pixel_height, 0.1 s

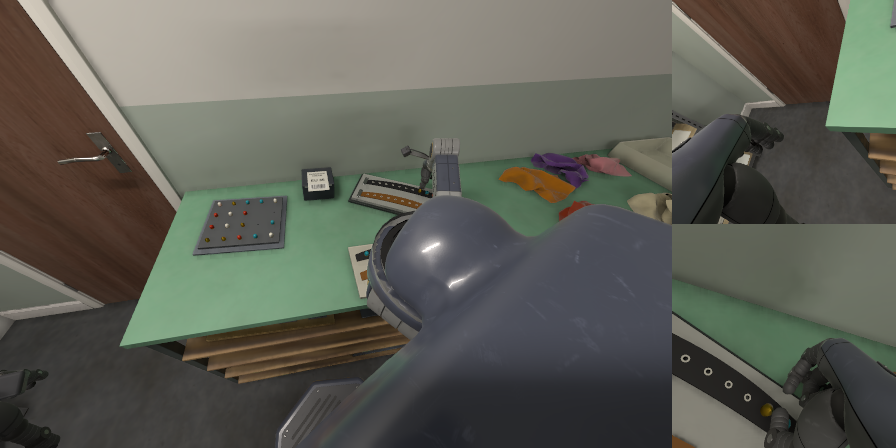R 329 537 679, 0 100 0, 36 0 93, 7, tips 18 31 106, 18 62 108, 7 44 66, -10 43 58, -22 41 53. L -455 447 18, 0 100 0, 76 0 -65, 96, tips 15 12 123, 21 -106 124, 4 -106 125, -13 -107 122, -28 -104 102. Base. Head -50 48. Camera 597, 0 75 67, 100 0 0

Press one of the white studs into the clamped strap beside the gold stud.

R418177094500493500500t500500500i500501500m499500506r500499502l501498503 L040407150500500500500 B500500500 E501500
